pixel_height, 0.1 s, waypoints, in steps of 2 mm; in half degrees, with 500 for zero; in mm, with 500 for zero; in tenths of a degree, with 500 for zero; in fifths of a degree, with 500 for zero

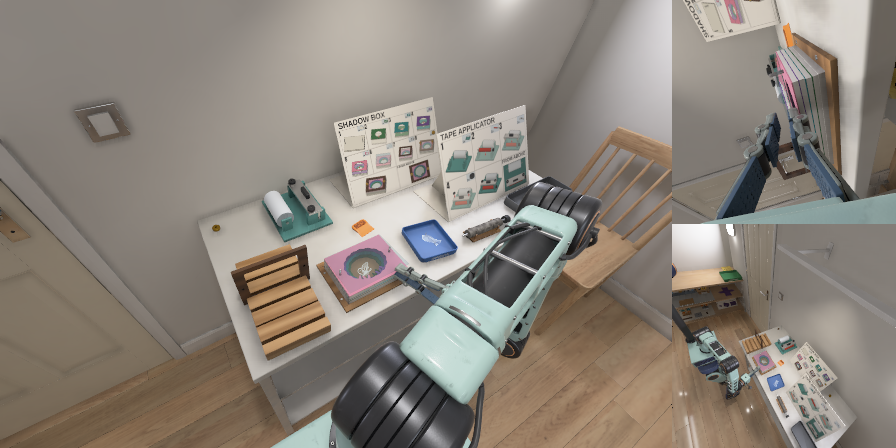R 182 697 490, -73 8 67, 3 100 -9, 14. Base. Head -29 46. Camera 767, 0 72 70, 100 0 0

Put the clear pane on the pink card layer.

R405274038500500501501 B500500500 E501500
